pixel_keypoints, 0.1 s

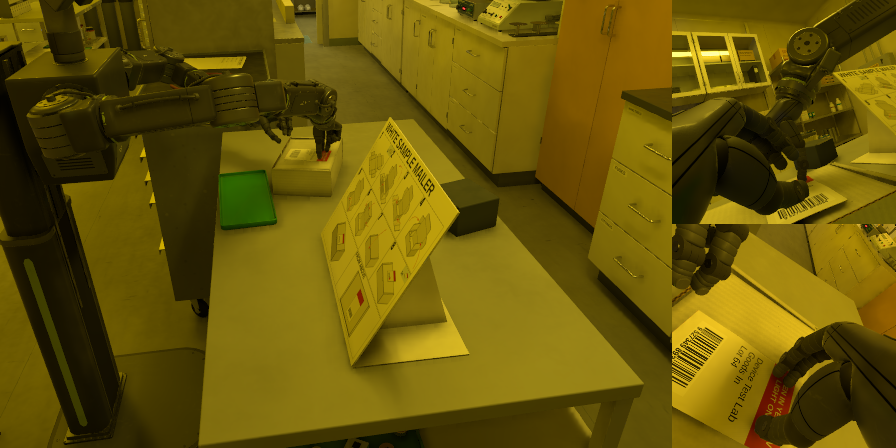R -36 -191 1444, -4 86 52, 25 -49 84, 34, tips 12 15 104, 19 63 105, 5 61 105, -8 34 55, -18 33 50. L -142 -233 1452, 47 82 -33, -67 57 48, 18, tips 13 -24 105, 20 -54 105, 5 -55 106, -8 -34 55, -17 -33 50. Base. Camera 621, -2 -87 -49

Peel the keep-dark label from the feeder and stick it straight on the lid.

R487327502482400499488386503t500498500m500503502r500499500l500500500 L426308484440372498450358491t500501500i500501500m500500500r500500500l500500500 B500500500
